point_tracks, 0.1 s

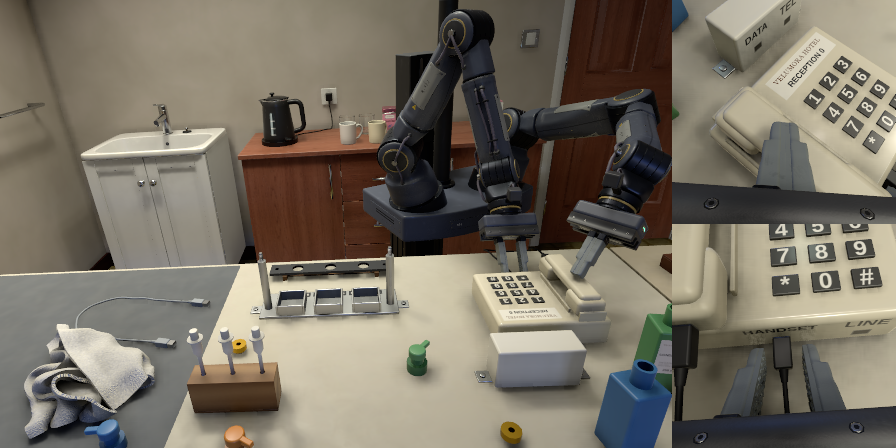R 375 100 921, 4 96 -26, -100 5 3, 28. L 434 82 779, -53 85 -4, -57 -31 76, 0. Base. Camera 1333, -6 -91 -42
0: (505.1, 215.7, 0.953)
1: (524.9, 269.9, 0.920)
2: (501.9, 271.0, 0.922)
10: (612.1, 211.8, 0.785)
11: (573.0, 266.8, 0.787)
12: (584.2, 271.2, 0.772)
base: (0.000, 0.000, 0.000)

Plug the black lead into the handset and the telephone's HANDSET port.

0: (503.2, 204.0, 0.956)
1: (523.1, 257.5, 0.924)
2: (500.3, 258.8, 0.925)
10: (616.2, 197.6, 0.777)
11: (576.6, 253.7, 0.783)
12: (587.8, 257.9, 0.768)
